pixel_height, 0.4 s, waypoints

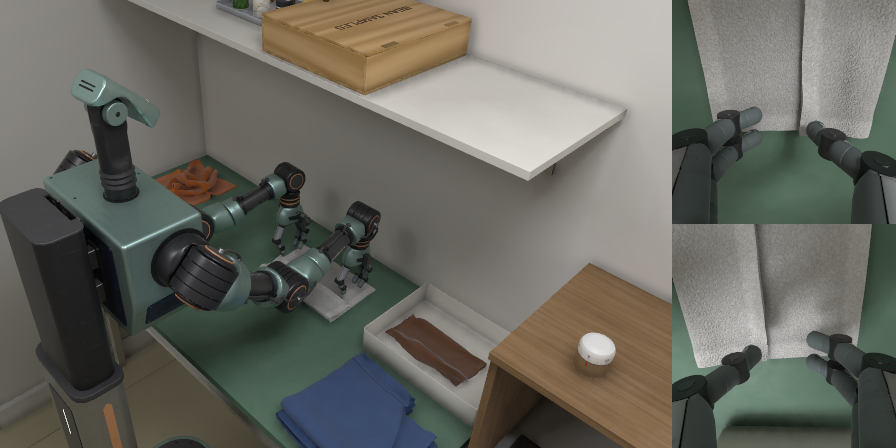R 90 1188 1378, -8 100 1, 71 5 70, 40, tips 0 -29 145, 12 28 146, -12 28 146. L -90 1188 1547, 2 100 -8, -71 -5 -70, 39, tips 0 29 145, 12 -28 147, -12 -27 147. Base. Camera 1243, 2 58 81, 100 -4 0

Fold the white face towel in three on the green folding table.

R351284052500500500501t500500500i500500500m500501500 L291245052499500500501t500499500i500500500m500500500 B565501500
